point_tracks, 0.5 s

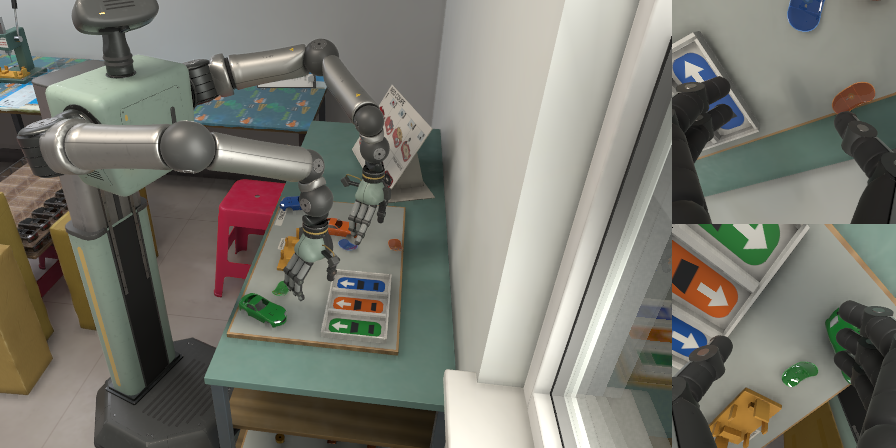R -55 144 1375, -5 85 52, -80 28 -53, 85, tips 0 -52 145, 23 51 147, 0 51 147, -23 51 147. L 97 5 1554, -1 85 52, 58 -42 70, 84, tips 0 52 145, 23 -50 147, 0 -50 147, -23 -102 130. Base. Camera 995, 2 -83 -55
0: (313.9, 240.9, 1.312)
1: (329.7, 274.6, 1.403)
2: (294.5, 289.0, 1.347)
3: (0.000, -0.052, 0.145)
4: (0.023, 0.051, 0.147)
5: (0.000, 0.051, 0.147)
6: (-0.023, 0.051, 0.147)
10: (371.8, 186.6, 1.491)
11: (379.8, 217.1, 1.590)
12: (359.7, 232.9, 1.518)
13: (0.000, 0.052, 0.145)
14: (0.023, -0.050, 0.147)
15: (0.000, -0.050, 0.147)
16: (-0.023, -0.102, 0.130)
base: (0.000, 0.000, 0.000)

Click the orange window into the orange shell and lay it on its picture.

0: (313.9, 240.9, 1.313)
1: (329.8, 274.5, 1.403)
2: (294.5, 288.9, 1.347)
3: (0.000, -0.053, 0.145)
10: (393.9, 189.3, 1.569)
11: (388.4, 215.9, 1.677)
12: (397.6, 234.8, 1.591)
16: (-0.023, -0.103, 0.129)
